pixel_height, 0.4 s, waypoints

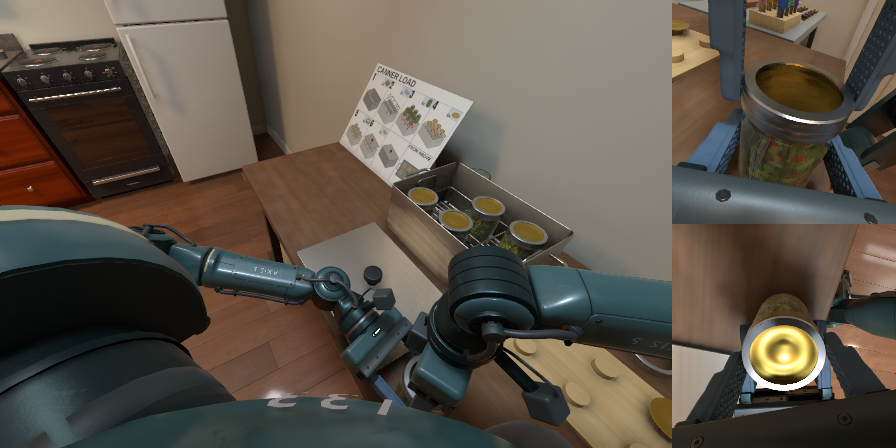R 128 414 134, -1 100 -1, -58 -1 -81, 71. L 129 465 132, 67 27 -69, -72 1 -69, 69. Base. Head 33 43. Camera 522, 0 68 73, 100 0 0

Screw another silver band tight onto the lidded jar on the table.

R430379105500567500485 L423393057500500500481 B500500500 E499500
